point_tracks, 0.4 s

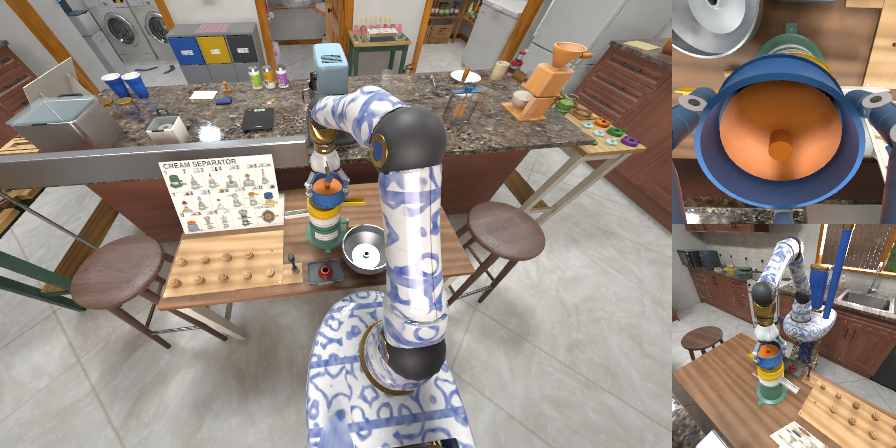R -31 -123 747, 0 60 80, -93 -29 22, 111, tips 0 -67 147, 54 30 147, -55 30 147. Base. Head -6 54. Camera 800, 0 -59 -81
0: (324.1, 156.0, 0.651)
1: (344.0, 191.2, 0.733)
2: (307.9, 181.2, 0.762)
3: (0.000, -0.067, 0.147)
4: (0.054, 0.030, 0.147)
5: (-0.055, 0.030, 0.147)
base: (0.000, 0.000, 0.000)
head: (-0.113, 0.943)

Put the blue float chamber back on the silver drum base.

0: (319.1, 156.9, 0.658)
1: (337.3, 191.1, 0.742)
2: (305.6, 182.1, 0.767)
3: (0.000, -0.051, 0.148)
4: (0.031, 0.016, 0.146)
5: (-0.031, 0.016, 0.146)
